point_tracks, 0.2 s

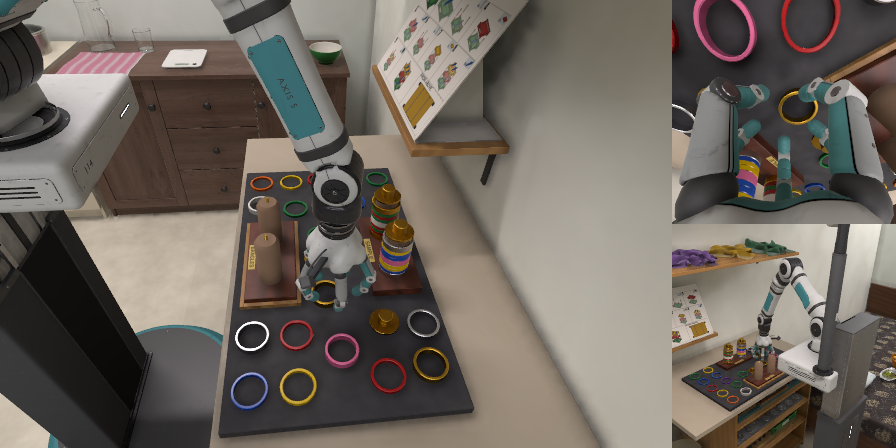R -3 118 730, -2 74 67, -17 -66 73, 66, tips 0 -41 147, 38 -12 147, 24 33 147, -24 33 146, -38 -12 147. Base. Camera 1464, 3 -74 -67
0: (335.1, 240.0, 0.650)
1: (337.6, 304.2, 0.698)
2: (329.9, 268.5, 0.761)
3: (0.000, -0.041, 0.147)
4: (0.038, -0.012, 0.147)
5: (0.024, 0.033, 0.147)
6: (-0.024, 0.033, 0.146)
7: (-0.038, -0.012, 0.147)
base: (0.000, 0.000, 0.000)

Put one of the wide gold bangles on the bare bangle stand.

0: (333.2, 238.6, 0.652)
1: (337.0, 302.5, 0.701)
2: (327.1, 267.3, 0.763)
4: (0.039, -0.012, 0.147)
5: (0.025, 0.033, 0.147)
6: (-0.025, 0.033, 0.147)
7: (-0.039, -0.012, 0.147)
